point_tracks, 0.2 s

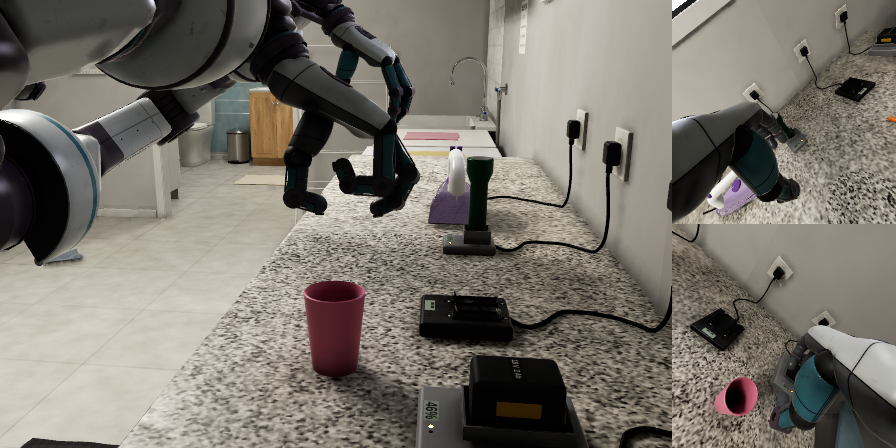R 13 -8 718, -2 100 5, 99 3 -14, 27, tips 24 25 133, 25 91 135, 9 54 93. L 62 -206 1238, 0 97 26, -92 -10 38, 70, tips 21 -13 153, 30 -103 155, 6 -103 154. Camera 370, -1 -97 -26
0: (348.9, 103.4, 0.711)
1: (325.1, 215.0, 0.721)
2: (368.4, 216.1, 0.714)
3: (0.024, 0.025, 0.133)
4: (0.025, 0.091, 0.135)
5: (0.009, 0.054, 0.093)
10: (369.3, 45.7, 1.207)
11: (346.0, 111.5, 1.256)
12: (391.5, 113.3, 1.221)
13: (0.021, -0.013, 0.153)
14: (0.030, -0.103, 0.155)
15: (0.006, -0.103, 0.154)

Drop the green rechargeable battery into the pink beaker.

0: (353.8, 87.4, 0.670)
1: (330.7, 204.3, 0.697)
2: (375.5, 205.5, 0.690)
3: (0.024, 0.026, 0.133)
4: (0.025, 0.090, 0.135)
5: (0.009, 0.054, 0.092)
10: (369.2, 45.7, 1.208)
11: (345.9, 111.4, 1.256)
12: (391.4, 113.4, 1.221)
13: (0.021, -0.012, 0.153)
14: (0.030, -0.104, 0.155)
15: (0.006, -0.103, 0.155)
